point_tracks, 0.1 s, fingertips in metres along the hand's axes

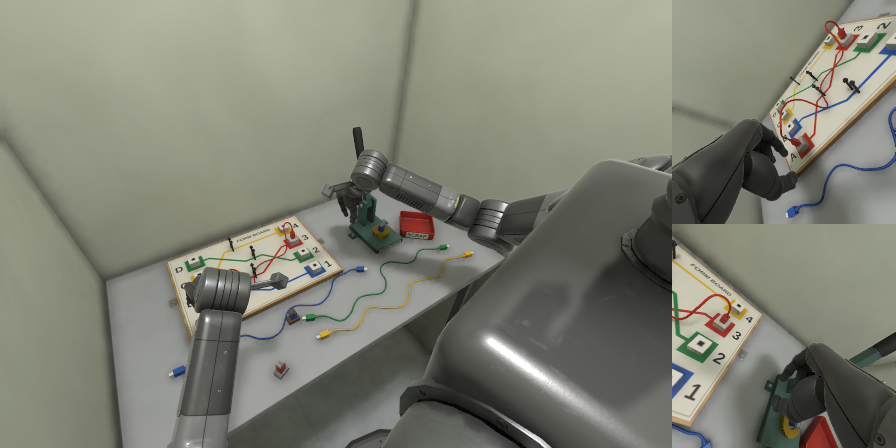R 38 -23 901, 12 76 64, -46 -53 72, 11, tips 15 28 124, 16 66 125, 7 43 74, -10 40 66, -22 39 59. L -254 188 663, -25 77 58, 46 62 -63, 14, tips 16 -27 124, 16 -67 125, 6 -43 74, -10 -40 66, -22 -39 60. Base. Camera 674, 1 -78 -63
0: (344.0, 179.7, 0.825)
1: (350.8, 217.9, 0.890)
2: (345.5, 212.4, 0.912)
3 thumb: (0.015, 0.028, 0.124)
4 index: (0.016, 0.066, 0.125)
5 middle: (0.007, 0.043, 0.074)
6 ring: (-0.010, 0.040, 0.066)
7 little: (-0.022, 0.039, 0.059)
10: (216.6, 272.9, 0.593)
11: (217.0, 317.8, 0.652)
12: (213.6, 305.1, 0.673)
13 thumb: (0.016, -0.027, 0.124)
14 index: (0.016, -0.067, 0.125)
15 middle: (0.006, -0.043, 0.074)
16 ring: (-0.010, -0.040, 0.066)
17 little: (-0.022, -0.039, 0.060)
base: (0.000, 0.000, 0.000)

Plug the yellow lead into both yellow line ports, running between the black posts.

0: (357.6, 182.9, 0.810)
1: (367.9, 219.9, 0.877)
2: (362.3, 214.1, 0.900)
3 thumb: (0.015, 0.028, 0.125)
4 index: (0.015, 0.066, 0.126)
5 middle: (0.006, 0.043, 0.074)
7 little: (-0.021, 0.039, 0.059)
10: (242.3, 271.3, 0.597)
11: (232.8, 316.5, 0.650)
12: (230.2, 306.5, 0.667)
13 thumb: (0.016, -0.029, 0.124)
14 index: (0.016, -0.065, 0.125)
15 middle: (0.006, -0.044, 0.074)
16 ring: (-0.010, -0.040, 0.067)
17 little: (-0.021, -0.039, 0.060)
